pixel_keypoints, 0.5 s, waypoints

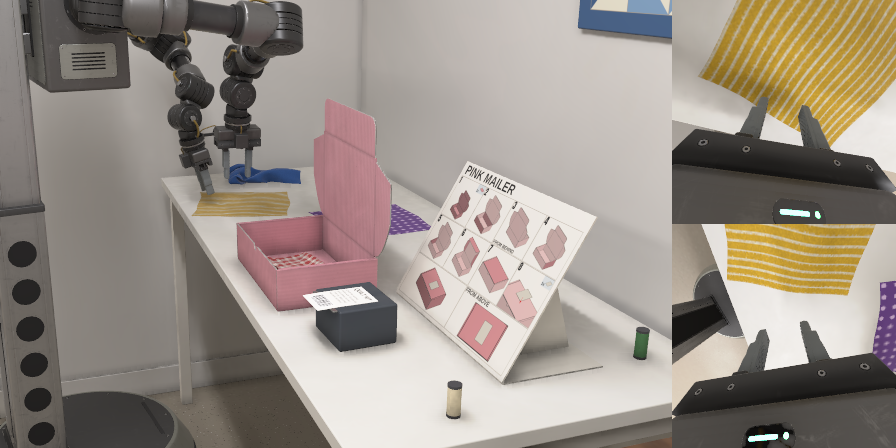R -254 -131 2162, -5 93 37, 93 -9 36, 44. L -359 -100 2350, 23 90 37, 42 25 -87, 44. Base. Camera 1412, 1 -96 -29

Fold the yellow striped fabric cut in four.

R402368518391436517415434515 L377365520392427522375425513
